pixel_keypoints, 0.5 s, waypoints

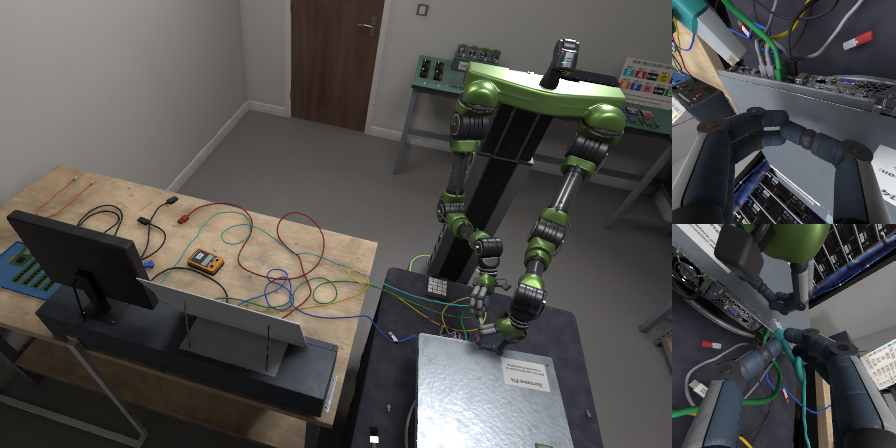R 485 306 1330, -42 81 -41, -52 -58 -62, 3, tips 0 -8 144, 12 8 144, -12 16 146. L 470 403 1277, -72 58 39, 67 72 17, 0, tips 0 5 128, 12 -4 130, -12 -4 130. Base. Camera 2107, 8 -70 -70

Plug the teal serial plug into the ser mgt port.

R646611523637656520636653525t500515493i500479488m500500500 L670655498644686506637678507t500499500i500501500m500501500 B500500500
